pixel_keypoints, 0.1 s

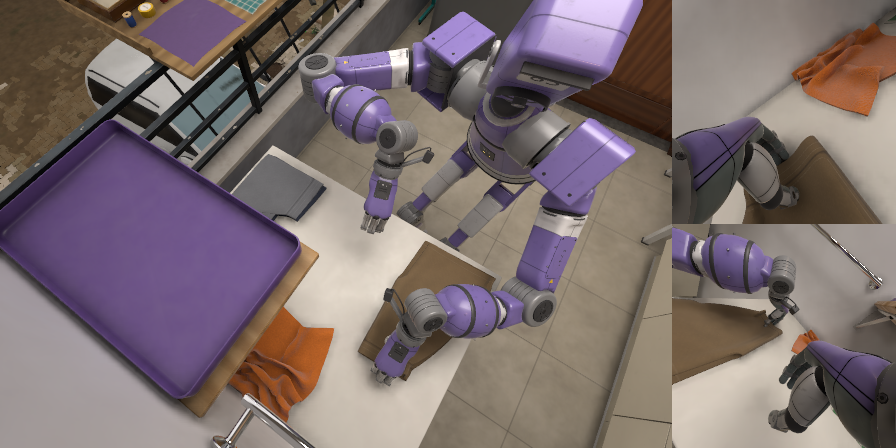R 106 -16 877, -7 38 92, -24 89 -38, 40, tips 15 19 124, 21 74 125, 4 75 126, -13 75 121. L 121 332 859, 2 41 91, 53 -78 33, 41, tips 15 -19 124, 21 -74 125, 4 -74 125, -12 -75 121. Base. Camera 1739, -1 -40 -92

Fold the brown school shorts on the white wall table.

R550458500t500500500i500500500m500501499r500500500 L553692503552683501542711504t501498501i500502500m500503500r500503500 B500500500
